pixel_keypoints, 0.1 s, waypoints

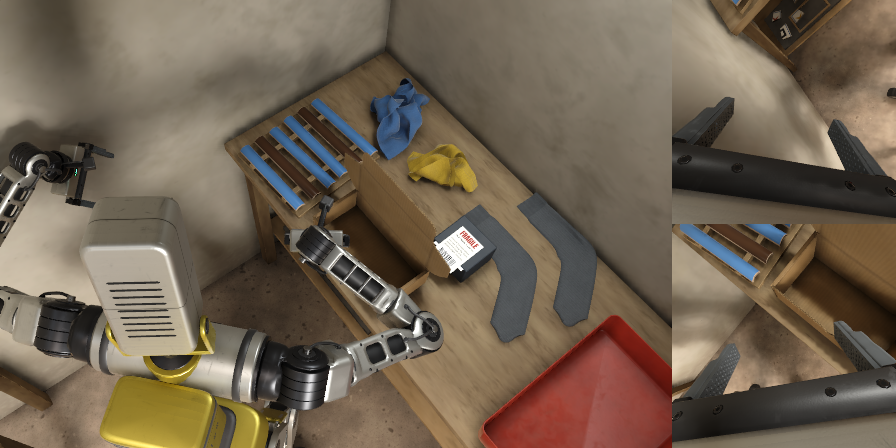R -42 32 1444, 0 -4 100, 100 3 1, 110. L -549 -103 1477, 37 13 92, -18 98 -6, 110. Base. Camera 1493, 1 -47 -88

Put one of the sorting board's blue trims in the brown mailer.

R481525500454518500510521500 L229416501262472501274392501 B553491314
